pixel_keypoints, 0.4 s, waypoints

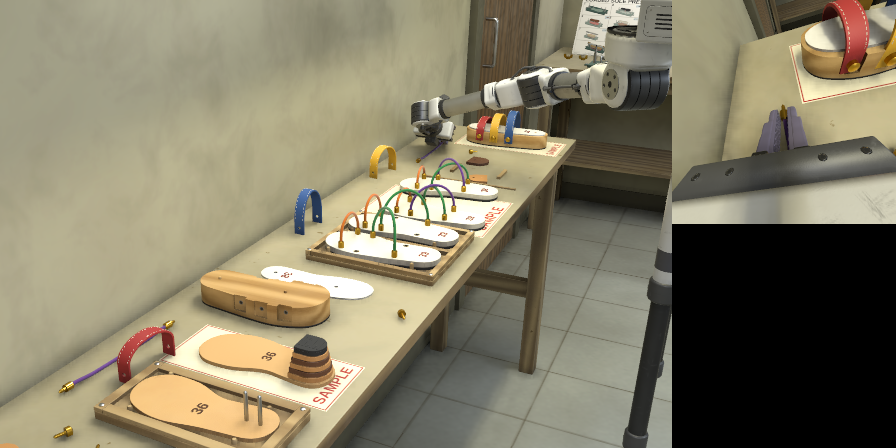R 323 -256 2379, 37 21 91, 90 18 -40, 11. Base. Camera 659, 0 -93 -37

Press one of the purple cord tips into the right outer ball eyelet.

R595353499602372498607373500 B500500500
